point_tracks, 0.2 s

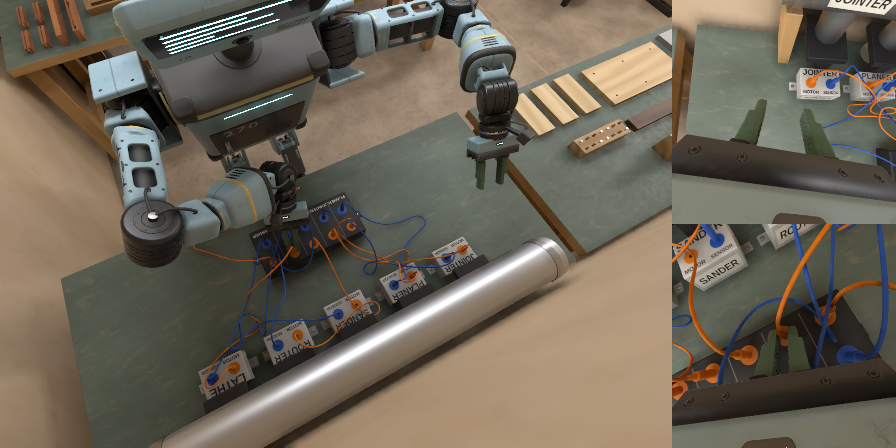R -117 63 905, 12 86 50, -98 18 -8, 11. L 396 -109 851, 16 85 50, -96 26 -12, 44. Base. Camera 935, 2 -39 -92
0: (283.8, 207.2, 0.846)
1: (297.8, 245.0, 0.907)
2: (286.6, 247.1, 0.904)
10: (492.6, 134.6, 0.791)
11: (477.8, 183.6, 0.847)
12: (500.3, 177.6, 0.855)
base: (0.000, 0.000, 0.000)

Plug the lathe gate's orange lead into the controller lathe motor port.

0: (284.1, 208.3, 0.851)
1: (296.1, 246.1, 0.912)
2: (288.8, 247.4, 0.910)
10: (492.6, 134.7, 0.791)
11: (477.8, 183.7, 0.847)
12: (500.3, 177.6, 0.855)
